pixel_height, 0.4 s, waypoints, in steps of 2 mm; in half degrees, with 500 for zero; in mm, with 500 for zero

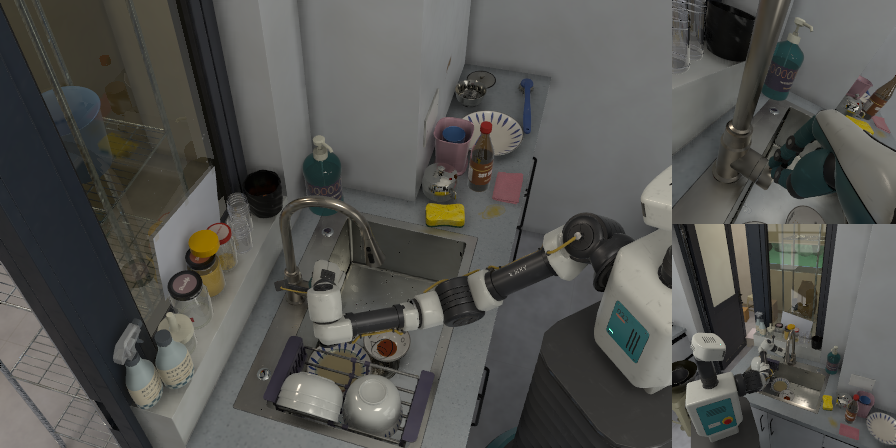R -126 1449 1070, -24 93 29, 25 -23 94, 0, tips 15 39 124, 24 48 125, 7 61 125, -10 40 63, -21 39 57. Camera 1779, -4 75 66, 100 5 0

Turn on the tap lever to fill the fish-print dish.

R319287162499500500501t501507498i500498499m499496499r500501496l500501497
